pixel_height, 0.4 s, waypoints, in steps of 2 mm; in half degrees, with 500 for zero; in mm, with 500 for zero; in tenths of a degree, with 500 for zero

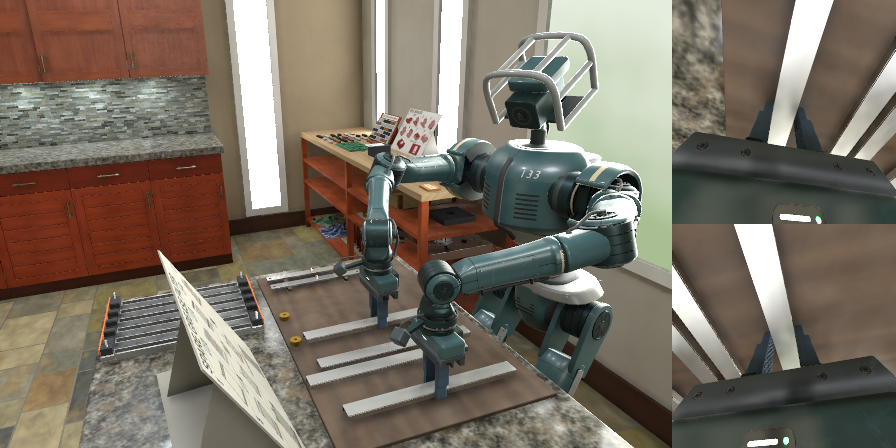R 77 582 1003, 1 100 0, -33 0 94, 29. L 160 584 762, 0 100 0, -33 0 94, 29. Base. Camera 1524, -1 33 94, 100 3 0

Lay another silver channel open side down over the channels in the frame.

R378287502500522500471 L431352496500509500471 B500500500
